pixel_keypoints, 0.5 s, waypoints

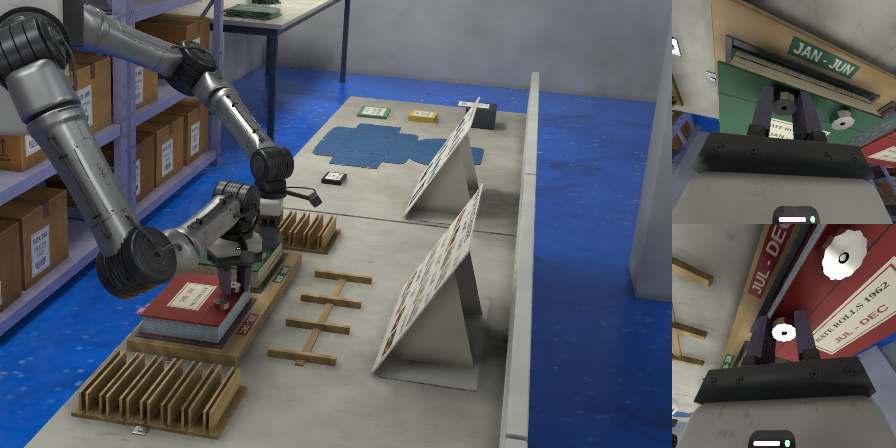R -201 119 1969, -6 94 33, -87 11 -48, 26. L -150 34 2223, -7 94 33, -1 33 -94, 27. Base. Camera 862, 6 -94 -33

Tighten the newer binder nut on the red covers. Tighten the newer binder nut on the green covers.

R398503500411591493383586507 L434444500423526500442516501 B500500500
